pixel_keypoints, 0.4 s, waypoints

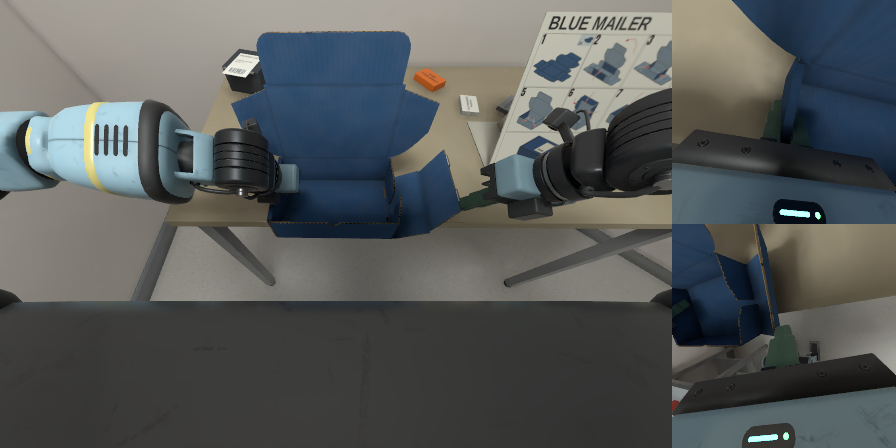R 230 -36 395, -32 17 93, 95 11 30, 0. L -123 -82 514, 3 1 100, 100 2 -3, 9. Base. Head 0 62. Camera 444, 0 -47 -88

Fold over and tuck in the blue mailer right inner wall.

R655399382593451438608451427 L429432518450449514442448514 B500500500 E500500
